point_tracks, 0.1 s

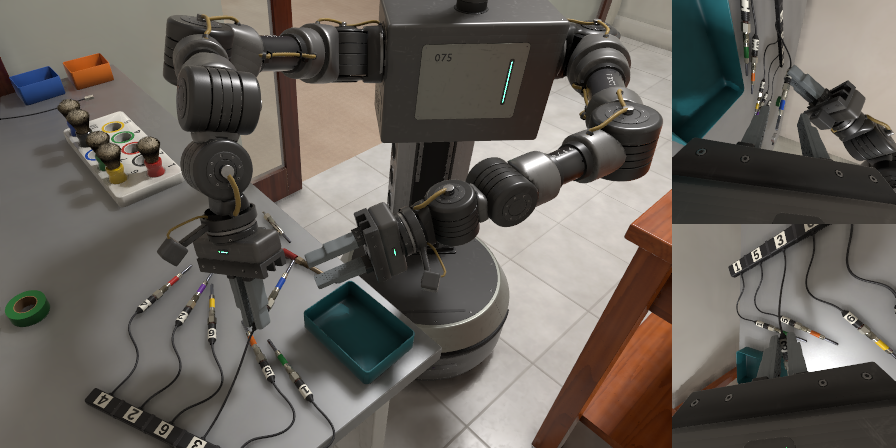R -107 125 690, 18 93 33, -84 -3 55, 10. L -24 64 731, -92 39 -6, -23 -66 -71, 40. Camera 645, 0 -74 -67
0: (232.8, 233.5, 0.651)
1: (263.4, 317.5, 0.682)
2: (246.4, 314.6, 0.698)
10: (395.7, 235.6, 0.738)
11: (312.7, 255.2, 0.709)
12: (323.6, 280.8, 0.752)

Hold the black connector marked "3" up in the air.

0: (233.0, 233.3, 0.650)
1: (260.7, 316.9, 0.684)
2: (249.4, 314.9, 0.695)
10: (392.8, 237.6, 0.738)
11: (310.4, 258.5, 0.713)
12: (319.9, 280.7, 0.750)
